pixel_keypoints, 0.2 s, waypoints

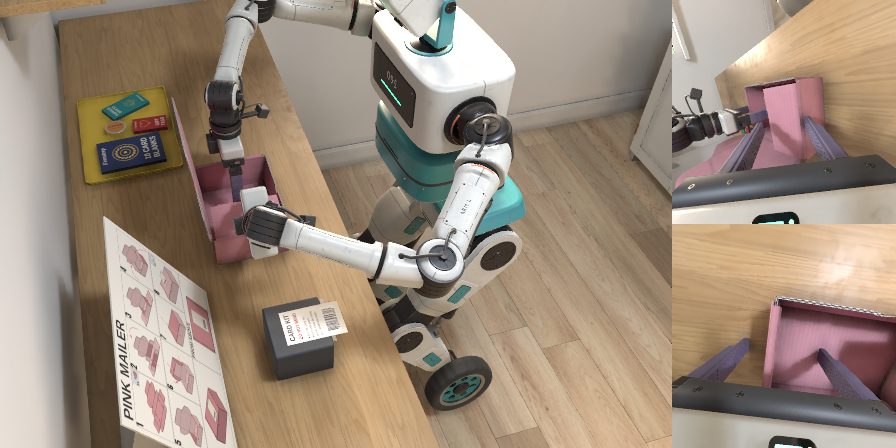R -238 -84 1731, -1 70 71, 29 68 -67, 127. L -176 -14 1526, -22 -7 97, 18 98 11, 75. Base. Camera 1199, 1 -70 -72

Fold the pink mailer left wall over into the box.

R394393504391417505405484505 L420497507417520506409460507 B500500500
